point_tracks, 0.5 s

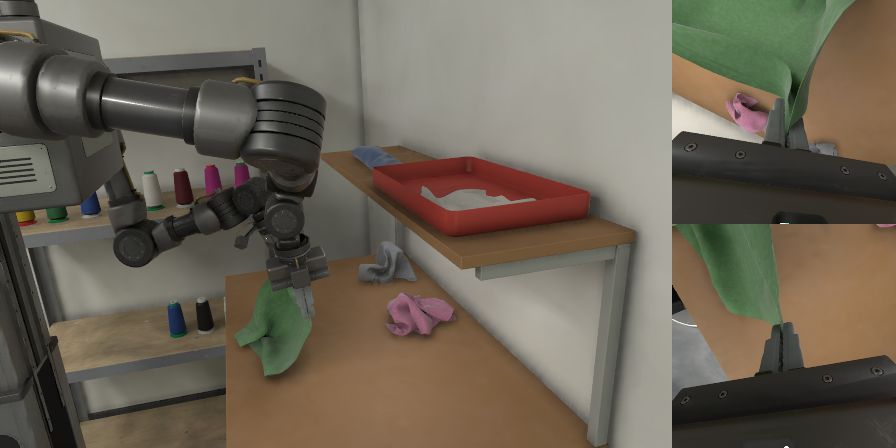R -56 171 946, 18 90 39, 96 -25 14, 2. L -91 113 1144, 47 86 20, -36 -2 93, 2. Base. Camera 592, -7 -95 -30
0: (293.8, 256.1, 0.900)
1: (301.3, 311.2, 0.945)
2: (312.0, 308.1, 0.948)
10: (271.3, 227.2, 1.119)
11: (295.3, 269.8, 1.154)
12: (297.9, 270.9, 1.133)
base: (0.000, 0.000, 0.000)

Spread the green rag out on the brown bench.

0: (315.9, 279.9, 0.927)
1: (331.3, 331.0, 0.971)
2: (340.4, 327.1, 0.973)
10: (297.7, 244.1, 1.140)
11: (317.2, 286.2, 1.178)
12: (319.5, 288.2, 1.159)
